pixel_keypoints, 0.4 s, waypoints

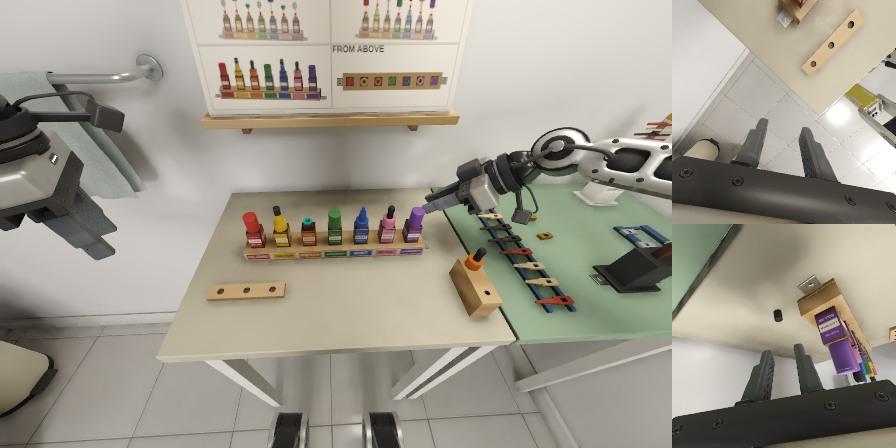R 205 -46 486, -63 29 72, -44 63 -64, 26. L -311 17 297, 0 71 71, 54 59 -60, 39. Base. Head 0 45. Camera 393, 0 -71 -71

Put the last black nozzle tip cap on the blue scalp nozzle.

R626463615579486598574503604 L172392499263542495268496504 B500500500
